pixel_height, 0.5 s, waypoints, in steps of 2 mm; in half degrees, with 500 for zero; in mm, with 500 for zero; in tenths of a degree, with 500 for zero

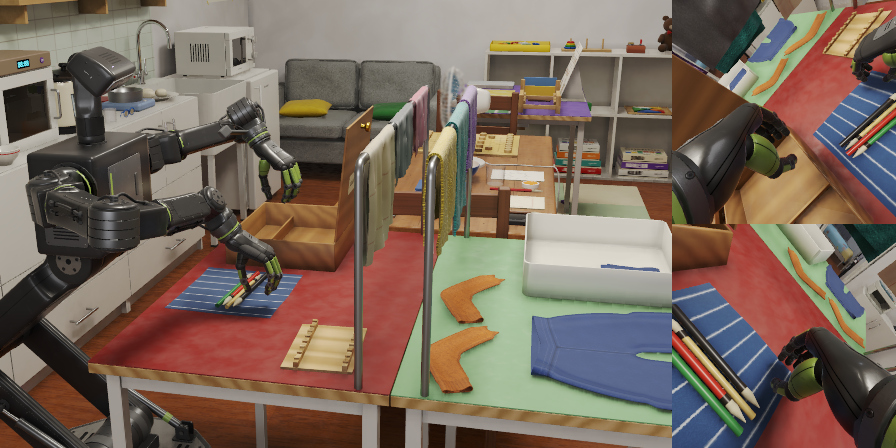R -179 694 1739, -1 100 0, 100 1 5, 30, tips 15 24 125, 21 69 125, 4 69 125, -13 69 122, -27 71 109. L -149 554 1985, 0 100 1, -87 0 50, 32, tips 15 -24 124, 21 -70 125, 4 -73 125, -12 -72 122, -28 -74 109. Base. Camera 1527, 0 30 95, 100 1 0

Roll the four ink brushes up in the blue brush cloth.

R262295407500497499496t500501500i500498500m500498500r500499500l500499500 L284226457499500499492t500497500i500503500m500504500r500503500l500503500 B500500500
